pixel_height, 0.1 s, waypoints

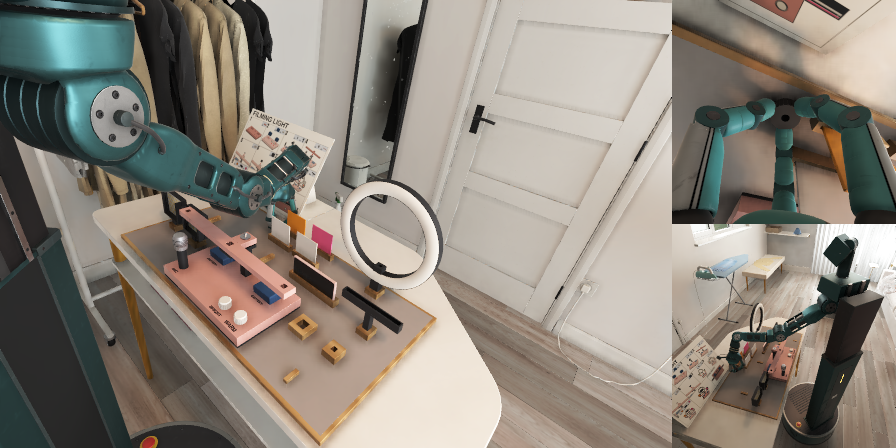R -120 566 932, 0 100 0, 67 0 -74, 23, tips 0 -19 152, 18 10 152, -18 10 152. Base. Camera 595, 6 51 86, 99 -11 0

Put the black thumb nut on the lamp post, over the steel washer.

R276218044499500500486t500512494i484491492m515492492 B500500501
